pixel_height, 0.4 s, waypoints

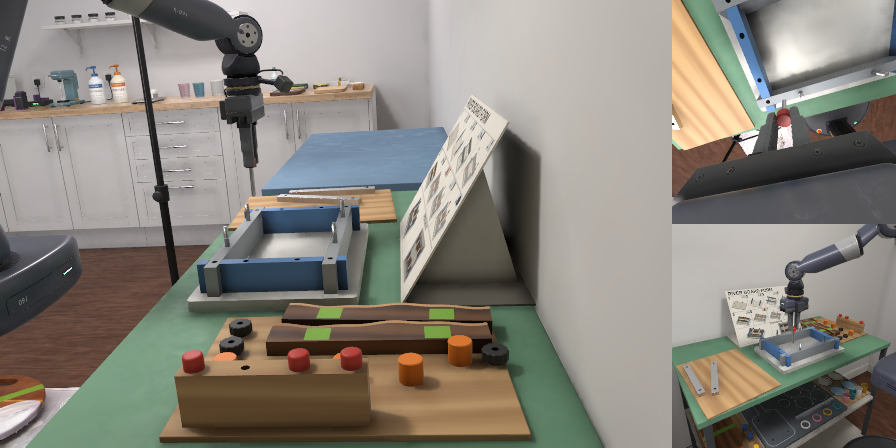R -175 199 1145, -1 100 -1, -9 -1 -100, 20. Base. Camera 379, -2 28 96, 100 7 0

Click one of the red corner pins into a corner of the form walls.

R252169151501500500480 B500500500
